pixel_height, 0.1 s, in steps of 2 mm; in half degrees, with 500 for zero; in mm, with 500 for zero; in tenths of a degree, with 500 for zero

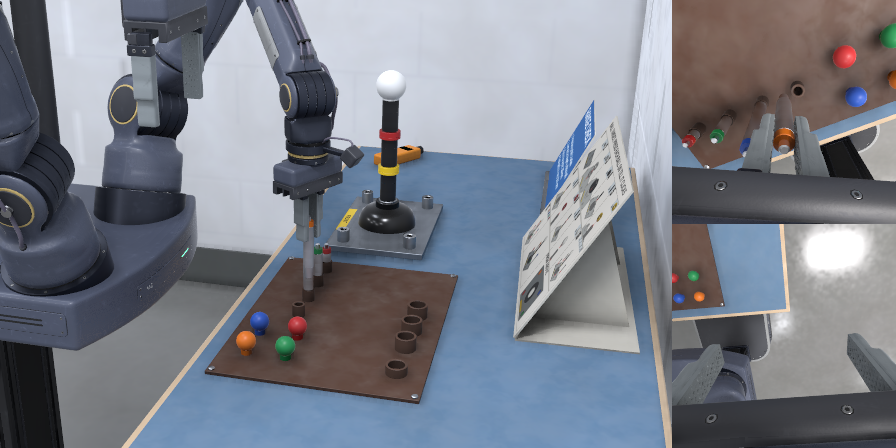R -175 254 987, 0 100 0, -24 0 -97, 110. L -41 571 1392, 0 100 0, -68 0 -73, 16. Base. Camera 1482, 0 37 93, 100 -1 0

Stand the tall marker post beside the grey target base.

R171099614 L311229456500500500491 B500500500
